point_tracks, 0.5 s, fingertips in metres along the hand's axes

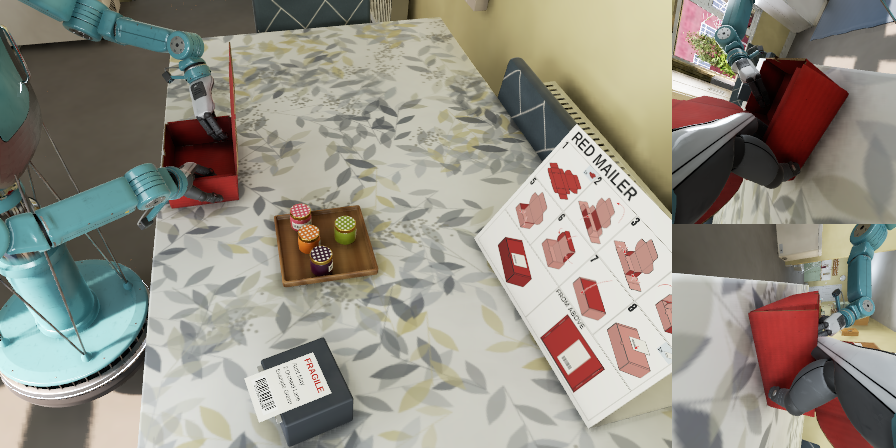R -262 -69 1199, 65 35 67, -26 -73 63, 4, tips 19 38 122, 21 57 123, 4 57 124. L -292 -229 1357, 37 65 67, -13 -67 73, 4, tips 19 -38 124, 21 -57 124, 3 -57 124. Base. Camera 831, -1 -70 -71
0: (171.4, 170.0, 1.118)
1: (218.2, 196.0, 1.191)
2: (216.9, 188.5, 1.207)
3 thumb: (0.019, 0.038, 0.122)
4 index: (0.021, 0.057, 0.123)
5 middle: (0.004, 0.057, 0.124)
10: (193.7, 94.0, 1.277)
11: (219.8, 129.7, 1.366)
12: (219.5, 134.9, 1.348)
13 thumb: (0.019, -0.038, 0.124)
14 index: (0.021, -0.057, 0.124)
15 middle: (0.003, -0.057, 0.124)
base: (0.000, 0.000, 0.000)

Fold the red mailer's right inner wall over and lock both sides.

0: (185.9, 160.9, 1.111)
1: (217.7, 196.9, 1.197)
2: (217.0, 190.4, 1.210)
3 thumb: (0.018, 0.053, 0.117)
4 index: (0.020, 0.048, 0.120)
5 middle: (0.004, 0.053, 0.122)
10: (194.4, 96.4, 1.282)
11: (219.9, 132.1, 1.370)
12: (219.7, 136.5, 1.356)
13 thumb: (0.025, -0.054, 0.118)
14 index: (0.020, -0.049, 0.121)
15 middle: (0.004, -0.052, 0.122)
